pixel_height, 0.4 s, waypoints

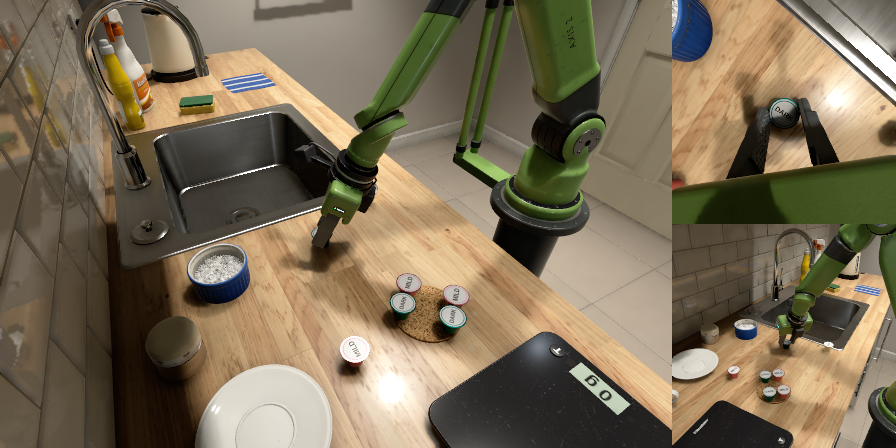R -36 434 491, -39 92 7, 17 0 99, 36. Camera 457, -1 64 77, 100 2 0

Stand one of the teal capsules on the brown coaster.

R323215071500502500495
